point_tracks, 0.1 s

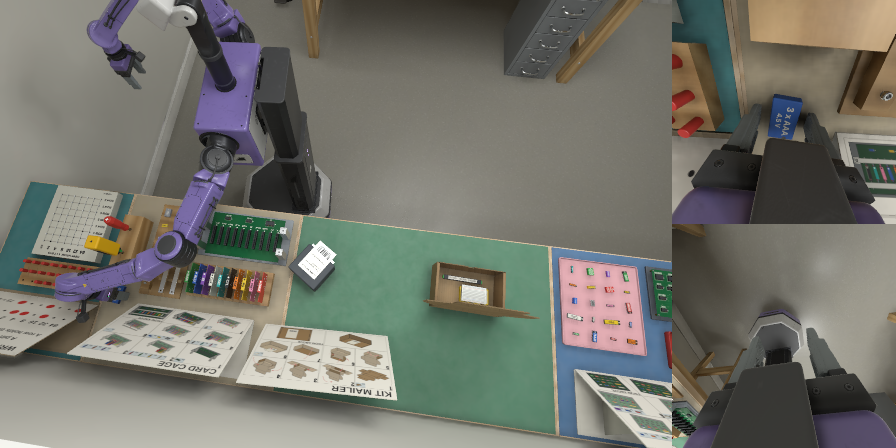R -757 -559 1321, 2 29 96, 7 -96 28, 62. L -779 247 1221, 2 29 96, 97 23 -9, 63. Base. Camera 1243, -2 -29 -96
0: (118.2, 53.6, 1.206)
1: (135.2, 86.3, 1.310)
2: (140.1, 68.4, 1.333)
10: (91.7, 289.0, 1.106)
11: (125.8, 295.6, 1.217)
12: (104.5, 289.7, 1.224)
base: (0.000, 0.000, 0.000)

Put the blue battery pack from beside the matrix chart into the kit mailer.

0: (118.3, 53.5, 1.207)
1: (135.2, 86.3, 1.310)
2: (140.1, 68.3, 1.333)
10: (90.6, 288.9, 1.101)
11: (121.6, 294.6, 1.214)
12: (106.8, 290.5, 1.219)
